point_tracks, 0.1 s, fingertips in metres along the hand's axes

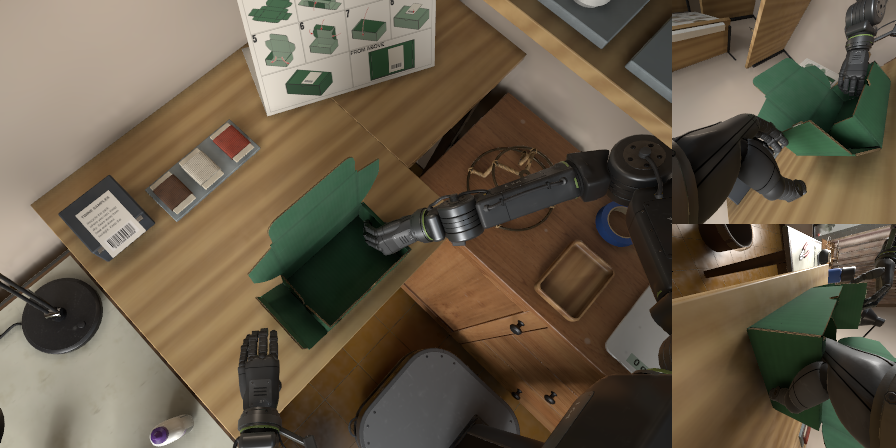R 83 13 972, -43 -30 85, -71 70 -12, 4, tips 14 28 104, 20 45 105, 4 44 105, -10 43 101, -22 44 91. L -113 221 811, -8 -25 97, 1 97 25, 49, tips 13 -8 104, 18 -70 105, 3 -69 105, -10 -70 102, -23 -72 92. Base. Camera 943, 6 -30 -95
0: (407.7, 249.1, 0.870)
1: (379.0, 225.1, 0.973)
2: (371.1, 233.0, 0.970)
3 thumb: (0.014, 0.028, 0.104)
4 index: (0.020, 0.045, 0.105)
5 middle: (0.004, 0.044, 0.105)
6 ring: (-0.010, 0.043, 0.101)
7 little: (-0.022, 0.044, 0.091)
10: (265.6, 391.5, 0.695)
11: (271.0, 367.9, 0.819)
12: (269.3, 332.3, 0.802)
13 thumb: (0.013, -0.008, 0.104)
14 index: (0.018, -0.070, 0.105)
15 middle: (0.003, -0.069, 0.105)
16 ring: (-0.010, -0.070, 0.102)
17 little: (-0.023, -0.072, 0.092)
base: (0.000, 0.000, 0.000)

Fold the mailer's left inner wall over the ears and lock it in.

0: (407.4, 249.6, 0.879)
1: (378.4, 225.8, 0.981)
2: (371.7, 232.4, 0.979)
3 thumb: (0.016, 0.056, 0.091)
4 index: (0.017, 0.032, 0.099)
5 middle: (0.004, 0.036, 0.101)
6 ring: (-0.010, 0.042, 0.100)
7 little: (-0.023, 0.043, 0.091)
10: (266.6, 387.4, 0.701)
11: (272.2, 364.5, 0.826)
12: (271.1, 329.4, 0.809)
13 thumb: (0.013, -0.009, 0.104)
16 ring: (-0.010, -0.071, 0.102)
